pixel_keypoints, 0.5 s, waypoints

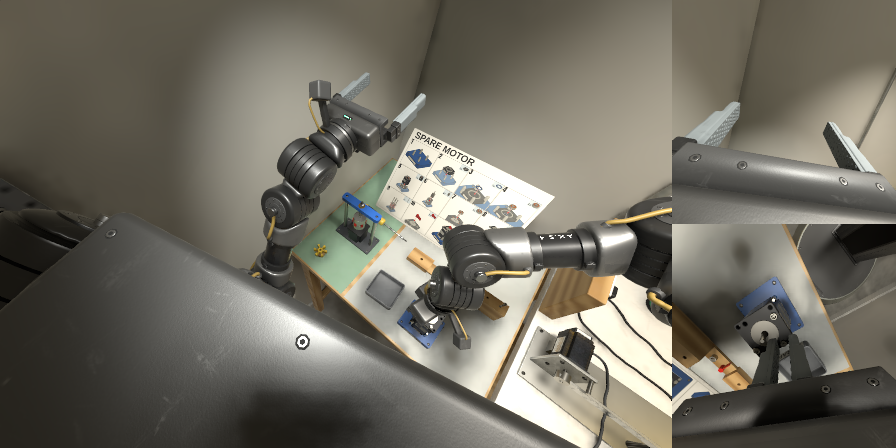R 218 226 630, 0 53 85, -87 42 -26, 14. L 96 -235 442, 68 -70 20, 71 56 -44, 110. Base. Camera 770, 0 -53 -85

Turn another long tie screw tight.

R601612499582621506587642492 L507365500 B500500500
